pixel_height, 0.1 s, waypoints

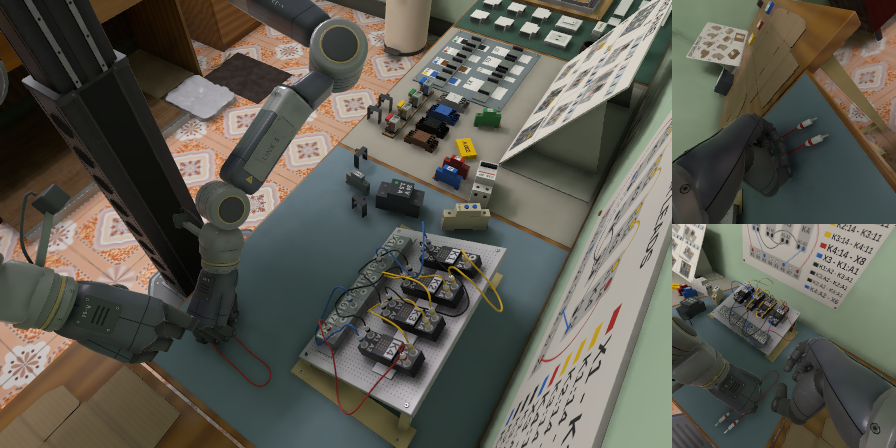R -243 544 257, 13 93 34, 94 -1 -35, 9, tips 18 30 107, 18 65 108, 7 43 74, -10 40 66, -22 39 59. L -225 736 318, 21 97 -13, 50 1 86, 0, tips 17 -40 106, 20 -51 107, 7 -44 69, -10 -40 61, -21 -39 55. Base. Camera 734, -4 80 59, 100 5 0

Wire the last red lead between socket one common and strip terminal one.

R171315190500500500501t500500500i500500500m500500500r500500499l500500500 L226329000501500500501t501496498i501503499m500500497r500499497l500499498 B500500500
